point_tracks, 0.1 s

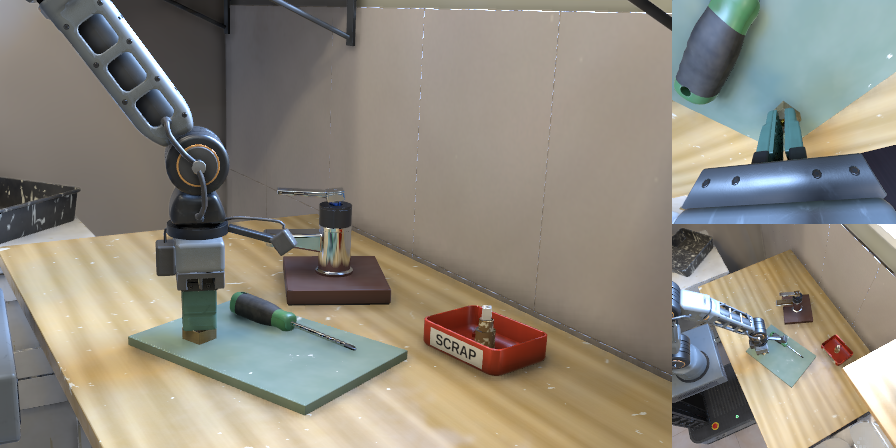R -162 110 989, -2 97 25, 22 25 -94, 7. Camera 1244, 2 -97 -25
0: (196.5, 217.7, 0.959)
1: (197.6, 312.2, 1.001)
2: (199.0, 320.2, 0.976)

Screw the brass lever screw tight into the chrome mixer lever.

0: (196.5, 216.1, 0.958)
1: (197.7, 311.1, 1.000)
2: (199.0, 318.2, 0.977)
